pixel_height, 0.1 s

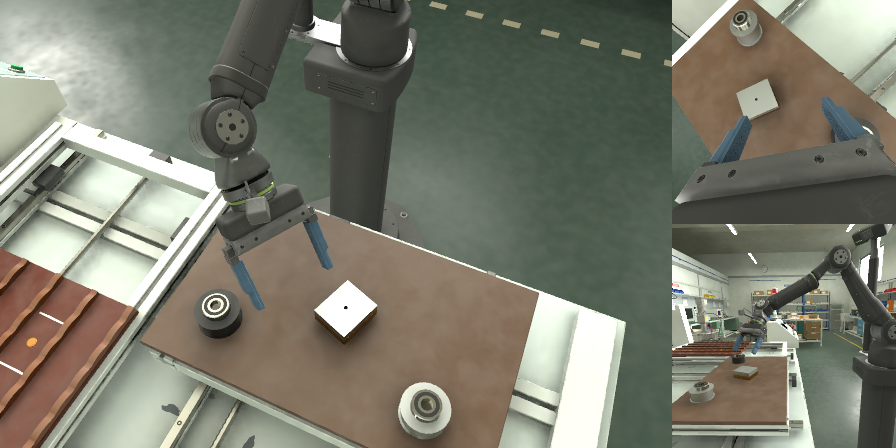R -59 658 384, 37 77 -52, -82 0 -57, 100. Camera 744, 0 81 59, 100 0 0

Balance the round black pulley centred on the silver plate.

R258275089500517500500
